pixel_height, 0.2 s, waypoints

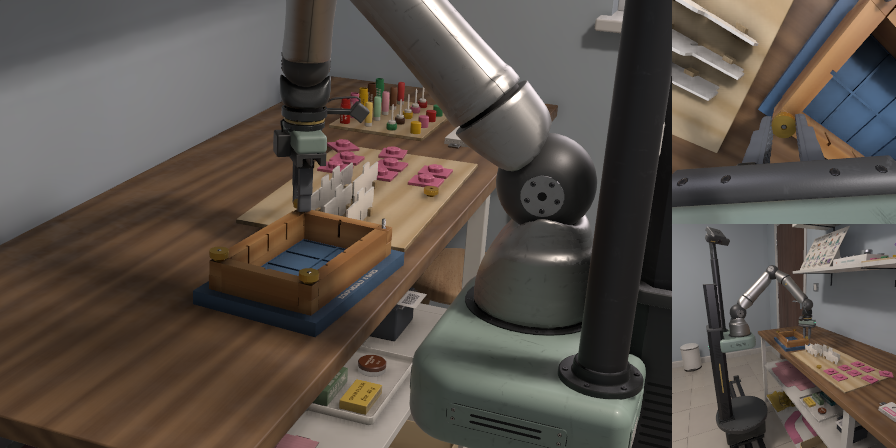R -34 557 1561, 0 100 0, 25 0 -97, 24. Base. Camera 639, 1 36 93, 100 -4 0

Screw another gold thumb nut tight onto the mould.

R301199082500554500494 B500500500
